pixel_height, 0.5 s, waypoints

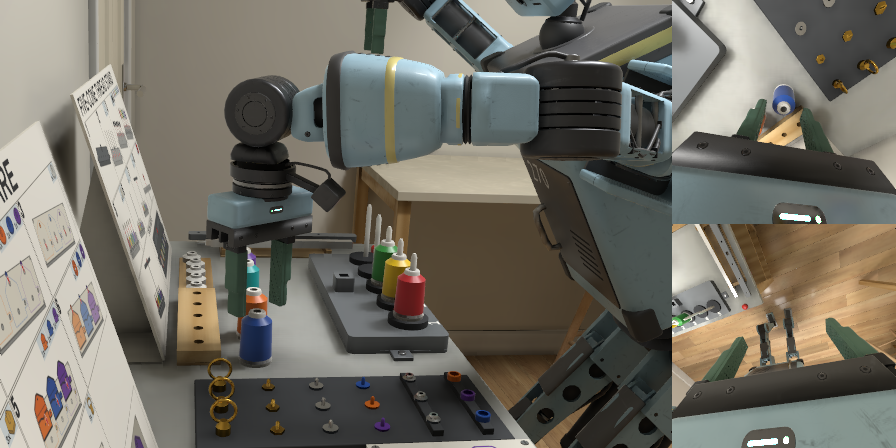R 70 47 1444, 0 100 0, -7 0 100, 110. L -66 309 836, 0 100 0, -70 0 -71, 48. Base. Camera 383, 2 25 97, 100 -7 0

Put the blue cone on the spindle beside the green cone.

L255326041500501500500 B500500500
